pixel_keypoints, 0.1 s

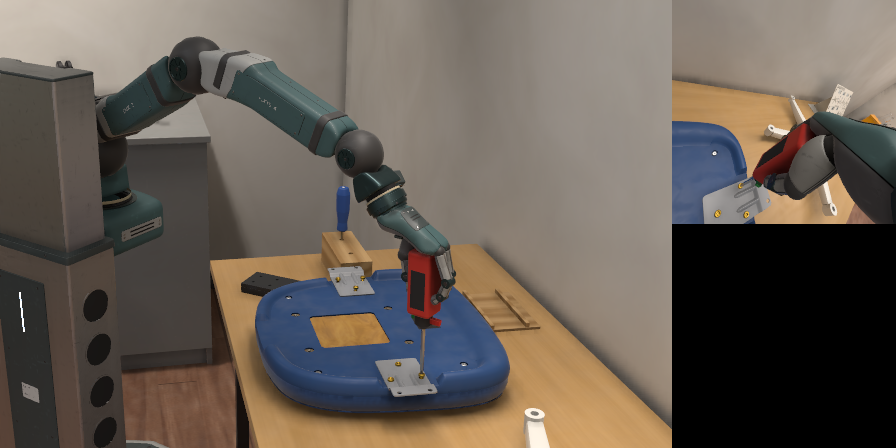R 141 103 1380, 4 93 37, 76 21 -61, 36, tips 15 21 124, 22 70 125, 5 72 125. Base. Camera 787, 3 -94 -34

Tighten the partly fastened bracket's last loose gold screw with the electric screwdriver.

R587496500576597498597607504t504538486i498474491m499486495 B500500500
